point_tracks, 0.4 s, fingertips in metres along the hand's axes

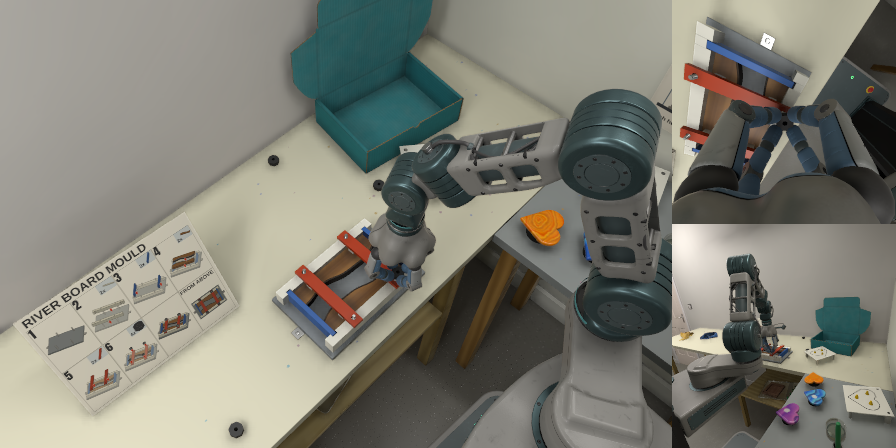R 112 86 1103, 1 55 83, 42 75 -51, 17, tips 0 -18 157, 20 0 157, 0 18 157, -17 0 156. Base. Camera 1049, -1 -56 -83
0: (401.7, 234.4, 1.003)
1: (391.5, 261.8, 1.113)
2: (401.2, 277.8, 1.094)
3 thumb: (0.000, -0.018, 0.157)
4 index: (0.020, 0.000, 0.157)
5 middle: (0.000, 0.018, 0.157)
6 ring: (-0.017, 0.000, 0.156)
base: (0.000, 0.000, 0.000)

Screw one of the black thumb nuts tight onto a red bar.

0: (401.5, 234.3, 1.004)
1: (392.0, 265.7, 1.108)
2: (400.5, 273.7, 1.099)
3 thumb: (0.000, 0.001, 0.146)
4 index: (-0.009, 0.000, 0.139)
5 middle: (-0.001, -0.010, 0.139)
6 ring: (0.007, 0.000, 0.141)
